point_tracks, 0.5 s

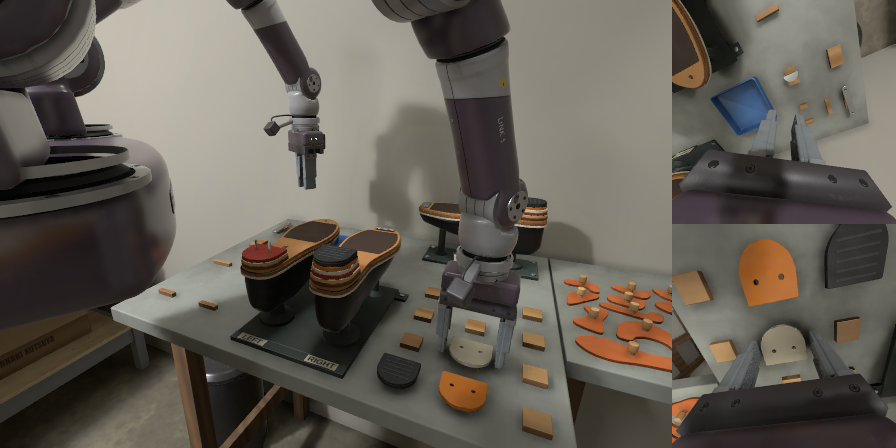R 196 181 519, 0 95 32, -90 -15 42, 69. L -71 -100 860, 1 95 33, -49 -28 83, 24. Base. Camera 359, -1 -95 -32
0: (480.4, 272.6, 0.480)
1: (502.7, 355.8, 0.500)
2: (438.5, 338.0, 0.538)
10: (303.9, 130.7, 0.821)
11: (302.0, 180.1, 0.879)
12: (309.6, 183.4, 0.842)
base: (0.000, 0.000, 0.000)

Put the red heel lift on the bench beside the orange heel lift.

0: (481.6, 250.6, 0.471)
1: (504.5, 336.1, 0.491)
2: (439.1, 319.5, 0.529)
10: (303.9, 130.6, 0.821)
11: (302.0, 180.0, 0.878)
12: (309.7, 183.3, 0.842)
